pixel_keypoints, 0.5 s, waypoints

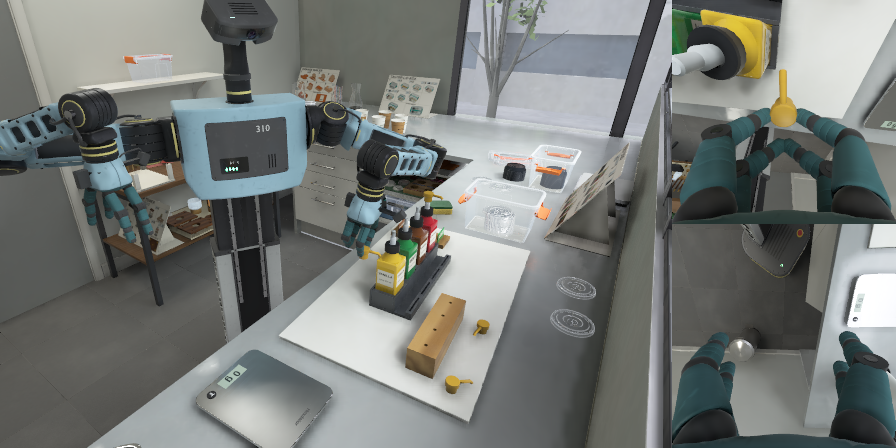R -427 0 811, 0 89 45, 84 24 -48, 112, tips 19 -66 131, 19 66 131, -19 66 131, -19 -66 131. L 48 51 971, -18 84 51, -42 40 -82, 20, tips 19 17 130, 19 -19 131, -19 -4 128, -19 5 128. Base. Camera 667, 0 -89 -45

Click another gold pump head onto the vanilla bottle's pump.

R269412500265486500304511500i500500500m500500500r500500500 L561412486547484497552479483t500473486i500543470m500534473r500466473 B500500500
